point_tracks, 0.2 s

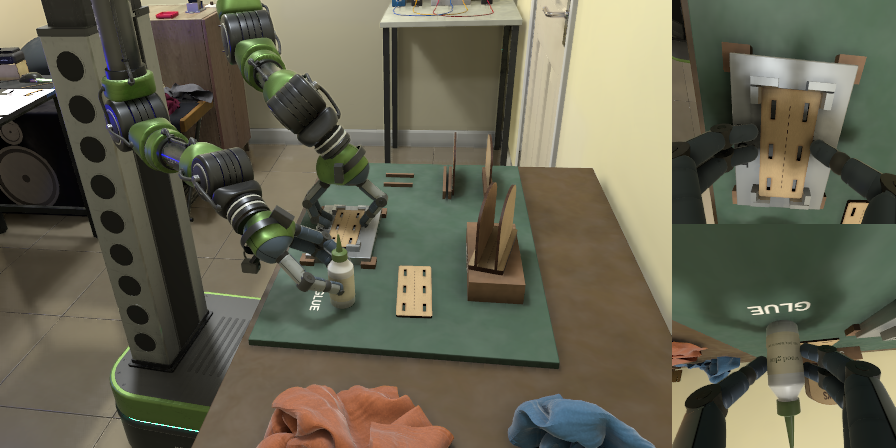R 1 78 885, 83 53 14, 17 -49 85, 32, tips 0 -25 145, 12 25 147, -12 25 146. L 18 2 1076, 6 87 48, 98 4 -18, 50, tips 0 34 131, 12 -33 132, -12 -33 132. Base. Camera 561, -5 -87 -49
0: (266.8, 232.7, 0.868)
1: (332.9, 285.9, 0.863)
2: (338.8, 265.9, 0.907)
3: (0.000, -0.025, 0.145)
4: (0.012, 0.025, 0.147)
5: (-0.012, 0.025, 0.146)
10: (341.4, 162.3, 1.018)
11: (364.0, 224.6, 1.070)
12: (325.7, 223.2, 1.082)
13: (0.000, 0.034, 0.131)
14: (0.012, -0.033, 0.132)
15: (-0.012, -0.033, 0.132)
base: (0.000, 0.000, 0.000)

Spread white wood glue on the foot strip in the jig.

0: (266.2, 224.3, 0.862)
1: (333.4, 274.9, 0.865)
2: (338.2, 259.8, 0.896)
3: (0.000, -0.016, 0.143)
4: (0.012, 0.019, 0.145)
5: (-0.012, 0.018, 0.144)
10: (344.5, 150.3, 1.011)
11: (367.2, 213.5, 1.063)
12: (328.2, 212.1, 1.076)
13: (0.000, 0.035, 0.132)
14: (0.012, -0.032, 0.132)
15: (-0.012, -0.032, 0.132)
